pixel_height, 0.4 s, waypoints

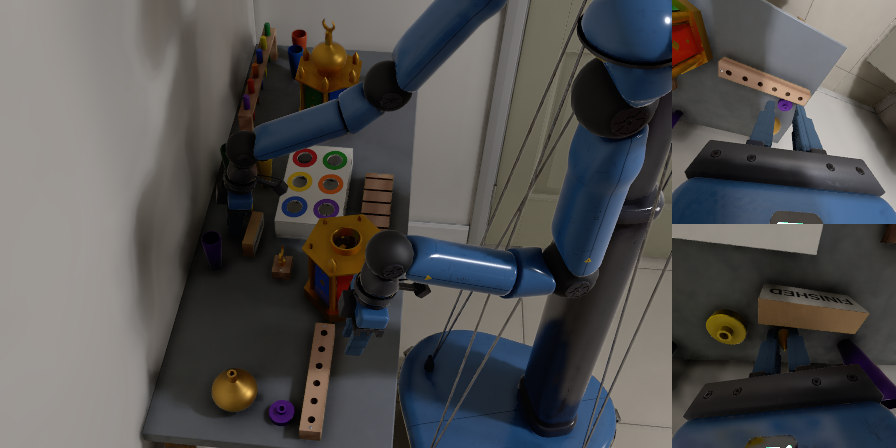R -227 1381 1280, -18 98 -3, 16 0 -99, 16. L 27 1217 855, -24 97 -4, 10 -2 -99, 27. Base. Camera 1404, 0 73 68, 100 0 0

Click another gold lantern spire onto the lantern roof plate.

R238214078500500500484 L352339187 B500500500
